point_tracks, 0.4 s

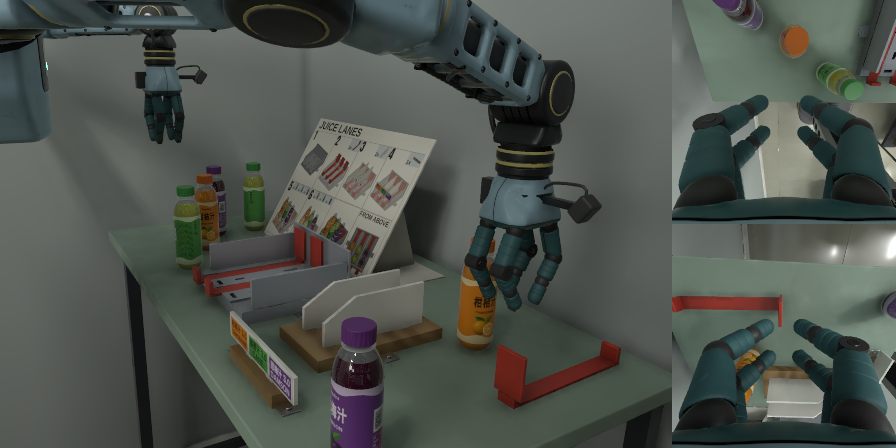R 201 75 666, -1 96 27, -84 14 -53, 18, tips 19 -17 131, 19 17 131, -19 17 131, -19 -17 131. L -344 -181 1175, -1 96 27, 50 23 -83, 30, tips 19 23 131, 19 -23 131, -19 -23 131, -19 23 131. Base. Camera 397, 1 -96 -27
0: (520.9, 185.9, 0.634)
1: (522.2, 285.5, 0.676)
2: (499.6, 292.2, 0.656)
3: (0.019, -0.017, 0.131)
4: (0.019, 0.017, 0.131)
5: (-0.019, 0.017, 0.131)
6: (-0.019, -0.017, 0.131)
10: (160.0, 72.1, 1.143)
11: (167.6, 134.9, 1.155)
12: (161.2, 132.2, 1.196)
13: (0.019, 0.023, 0.131)
14: (0.019, -0.023, 0.131)
15: (-0.019, -0.023, 0.131)
16: (-0.019, 0.023, 0.131)
base: (0.000, 0.000, 0.000)

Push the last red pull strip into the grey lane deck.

0: (526.8, 191.0, 0.632)
1: (527.2, 290.6, 0.675)
2: (504.5, 297.3, 0.654)
10: (163.0, 71.8, 1.140)
11: (170.4, 134.8, 1.151)
12: (163.8, 132.1, 1.193)
base: (0.000, 0.000, -0.001)
